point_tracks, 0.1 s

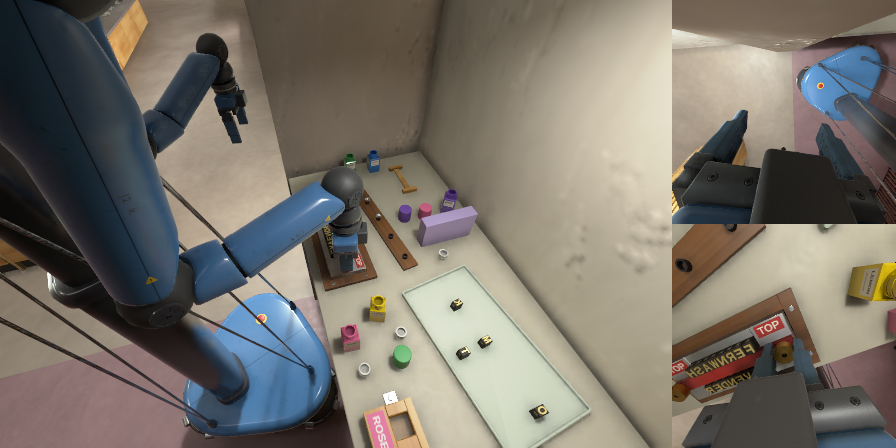R 24 84 697, 6 66 75, 1 75 -66, 26. L -296 -290 925, 6 65 76, 1 76 -65, 94. Base. Camera 629, -6 -66 -75
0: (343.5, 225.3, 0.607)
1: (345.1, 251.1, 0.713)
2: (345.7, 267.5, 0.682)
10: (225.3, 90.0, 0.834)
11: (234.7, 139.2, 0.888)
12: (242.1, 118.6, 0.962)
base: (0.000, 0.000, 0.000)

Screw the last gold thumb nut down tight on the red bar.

0: (343.5, 225.3, 0.608)
1: (347.4, 255.9, 0.703)
2: (343.4, 262.4, 0.692)
10: (225.2, 90.0, 0.834)
11: (234.6, 139.2, 0.888)
12: (242.0, 118.5, 0.962)
